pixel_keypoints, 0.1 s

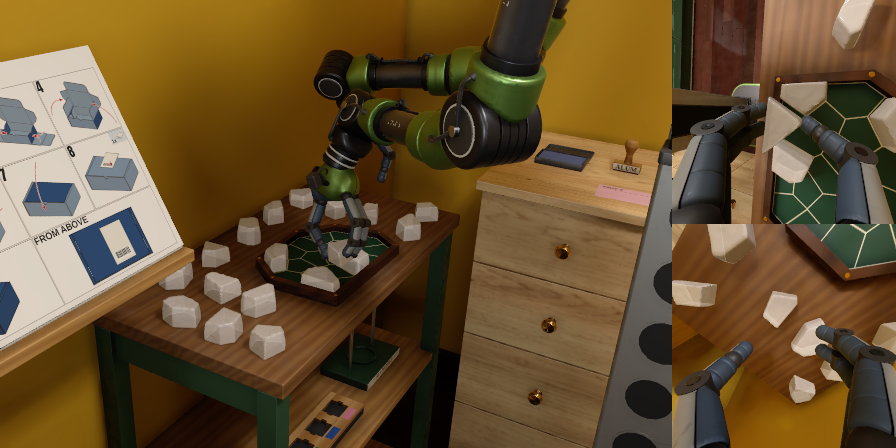R 57 -97 1546, -4 91 41, -92 14 -38, 69, tips 0 -44 145, 12 42 147, -12 43 147. L 3 44 1270, 5 100 -8, -83 8 55, 34, tips 0 26 145, 12 -25 146, -12 -25 147. Base. Camera 641, 4 -91 -42

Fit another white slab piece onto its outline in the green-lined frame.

R529349500545427501506434499t500500500i500500500m500500500 L498442504491544500510542507t500491498i500508498m500508498 B500500500
